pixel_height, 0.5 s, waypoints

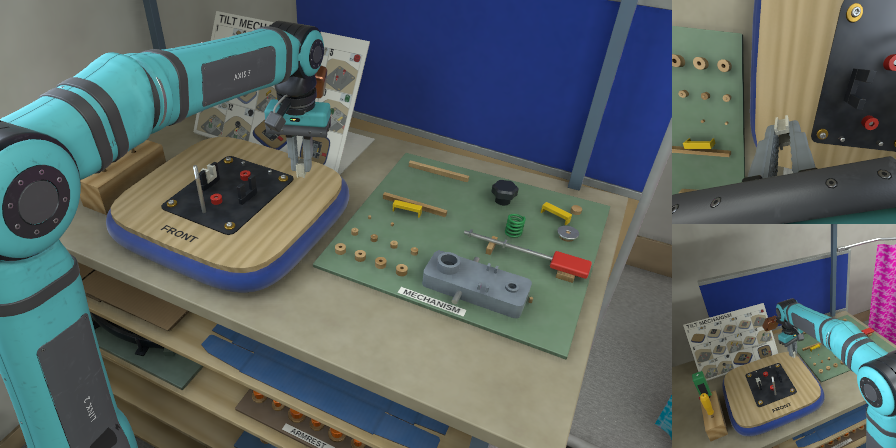R -74 598 929, 1 100 0, -99 1 17, 14. Base. Camera 739, -1 63 78, 100 1 0

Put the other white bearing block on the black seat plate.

R245162142500539500495 B500500500
